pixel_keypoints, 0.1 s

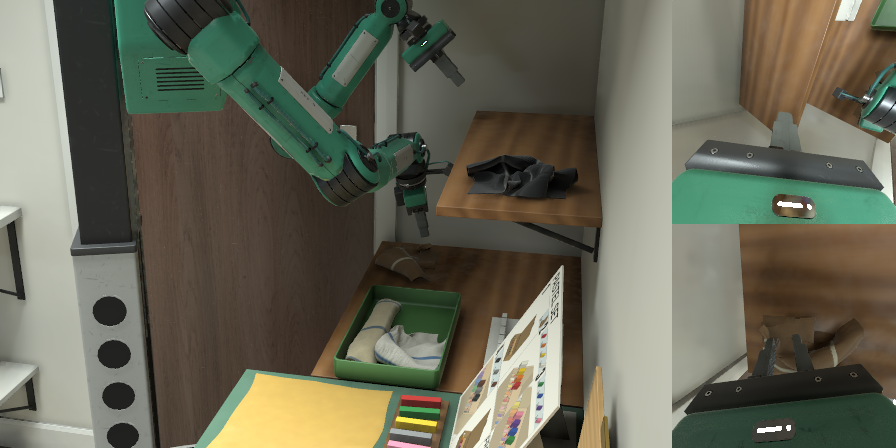R 202 8 2076, 25 82 51, -3 53 -85, 26. L 261 -309 1932, 67 74 11, -72 60 36, 0. Base. Camera 1629, -1 -94 -35

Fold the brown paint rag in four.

R575437489585497488587512488 L584220500616290501625278499 B500500500
